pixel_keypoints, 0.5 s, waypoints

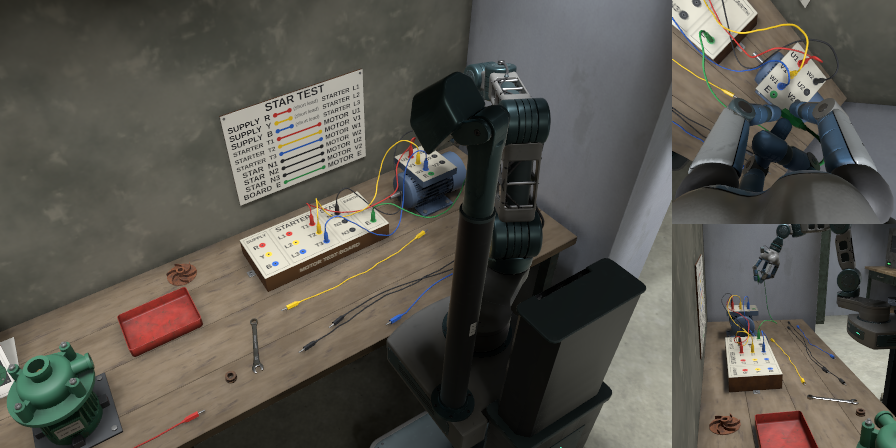R 317 -249 1659, -18 45 88, 86 -36 36, 0, tips 0 -19 157, 24 0 161, 0 -24 98, 1 0 148. Base. Camera 2006, -7 -74 -67

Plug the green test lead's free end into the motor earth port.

R621337505602374506606367506t500500500i482500492m500500500r509500494 B500500500
